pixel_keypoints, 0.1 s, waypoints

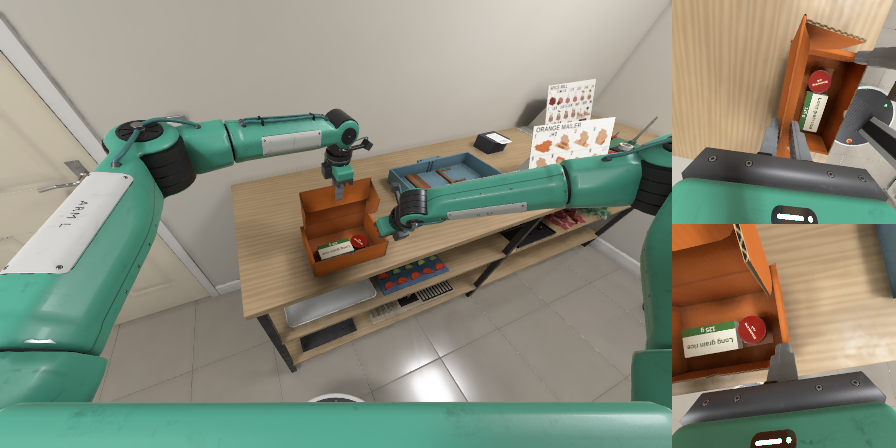R 155 32 721, -14 34 93, 94 -25 24, 0. L 4 -94 695, -3 64 76, 35 72 -60, 16. Base. Head 0 46. Camera 1496, 0 -70 -72

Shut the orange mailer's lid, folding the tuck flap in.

R561497510544517509550514508 L507418472508477463500456488 B500500500 E496499
